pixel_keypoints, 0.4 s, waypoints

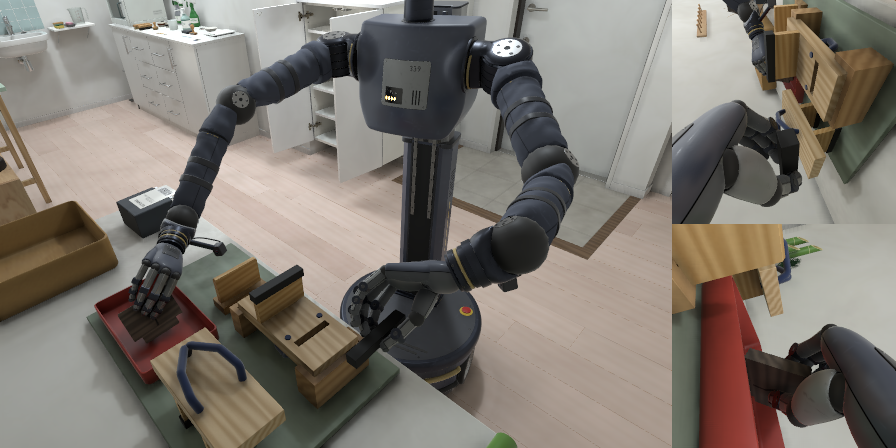R -361 169 850, -36 90 -23, 43 -6 -90, 6, tips 15 37 124, 22 58 125, 4 58 125, -13 57 121, -27 56 109. L 60 156 610, -55 83 -10, 68 37 -63, 16, tips 15 -31 125, 21 -62 125, 4 -62 125, -12 -74 122, -28 -75 109. Base. Camera 661, -5 -83 -55

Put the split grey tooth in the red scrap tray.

R342543501315625504315628498t500499500i501501500m500501500r500501500l500502500 L586557500547669508536658492t500496499i500503499m500502499r500500500l500500500 B500500500
